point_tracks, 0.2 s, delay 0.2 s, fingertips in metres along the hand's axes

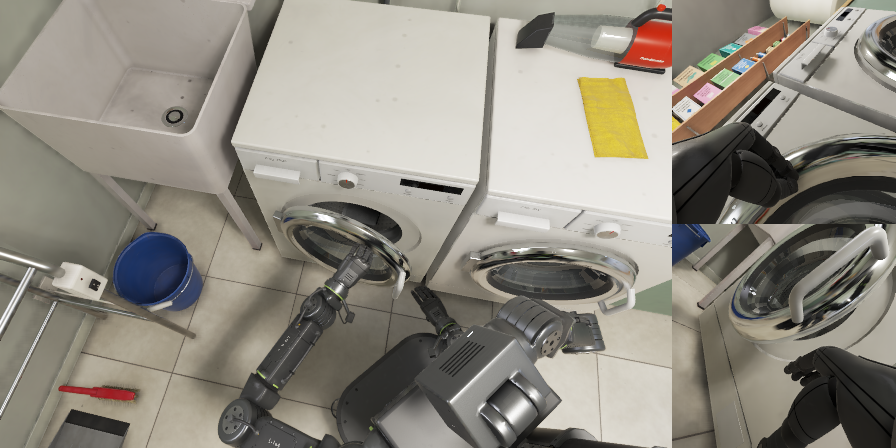R 277 260 1301, -7 -4 100, -51 -85 -7, 81, tips 13 -10 103, 18 89 104, 3 90 105, -10 89 102, -23 86 87. L 83 78 1063, 37 -52 77, -53 56 63, 0, tips 12 -35 104, 18 -42 106, 4 -41 105, -10 -42 102, -23 -44 92. Camera 1579, -3 -42 -91
0: (432.8, 313.5, 1.181)
1: (428.8, 316.9, 1.304)
2: (413.1, 290.6, 1.297)
3 thumb: (0.013, -0.010, 0.103)
4 index: (0.018, 0.089, 0.104)
5 middle: (0.003, 0.090, 0.105)
6 ring: (-0.010, 0.089, 0.102)
7 little: (-0.023, 0.086, 0.087)
10: (351.1, 281.4, 0.971)
11: (364.5, 254.6, 1.070)
12: (368.9, 250.7, 1.057)
13 thumb: (0.012, -0.035, 0.104)
14 index: (0.018, -0.042, 0.106)
15 middle: (0.004, -0.041, 0.105)
16 ring: (-0.010, -0.042, 0.102)
17 little: (-0.023, -0.044, 0.092)

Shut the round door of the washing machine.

0: (432.7, 313.5, 1.181)
1: (428.7, 316.9, 1.304)
2: (413.1, 290.6, 1.297)
6 ring: (-0.010, 0.090, 0.102)
7 little: (-0.024, 0.088, 0.086)
10: (380.2, 270.5, 1.009)
11: (387.5, 244.7, 1.110)
12: (392.4, 240.9, 1.098)
13 thumb: (0.013, -0.039, 0.103)
14 index: (0.017, -0.039, 0.104)
15 middle: (0.004, -0.040, 0.105)
